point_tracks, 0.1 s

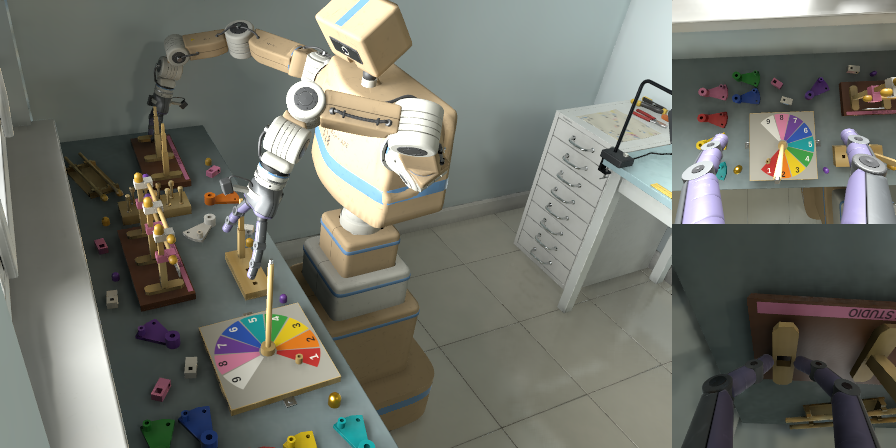R -606 -294 2037, -36 82 44, 42 56 -71, 22, tips 0 -20 146, 0 19 146. L -183 46 1175, -42 82 39, -43 -56 71, 126, tips 0 75 146, 0 -74 147. Base. Camera 1051, 9 -81 -58
0: (160.0, 100.7, 1.985)
1: (149.9, 130.8, 2.052)
2: (152.6, 136.8, 2.022)
3: (0.000, -0.020, 0.146)
4: (0.000, 0.019, 0.146)
10: (262.3, 194.1, 1.128)
11: (227.3, 225.4, 1.227)
12: (251.7, 270.5, 1.123)
13: (0.000, 0.075, 0.146)
14: (0.000, -0.074, 0.147)
base: (0.000, 0.000, 0.000)

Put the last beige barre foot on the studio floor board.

0: (160.0, 101.1, 1.985)
1: (150.5, 132.2, 2.048)
2: (152.2, 136.0, 2.029)
3: (0.000, -0.017, 0.145)
4: (0.000, 0.013, 0.145)
10: (262.3, 194.0, 1.128)
11: (227.2, 225.4, 1.227)
12: (251.7, 270.4, 1.123)
